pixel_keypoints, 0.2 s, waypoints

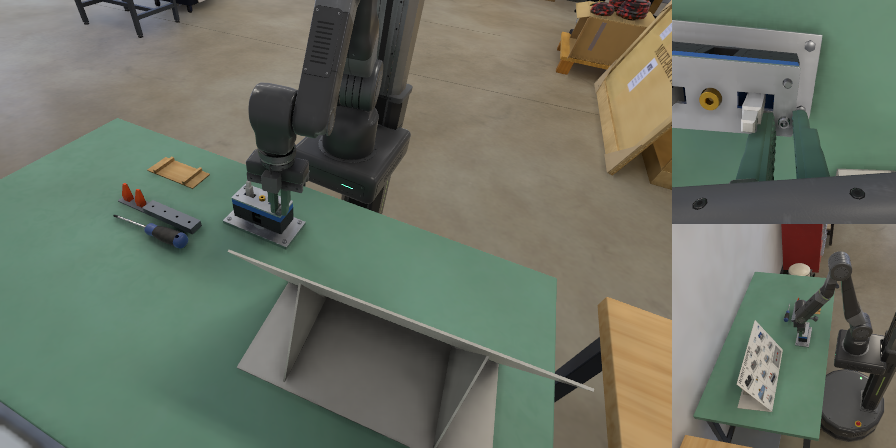R -119 -35 753, -8 70 71, 97 23 -12, 13. Base. Camera 612, 7 -70 -71

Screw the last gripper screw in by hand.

R441404501436472498451474504 B500500500
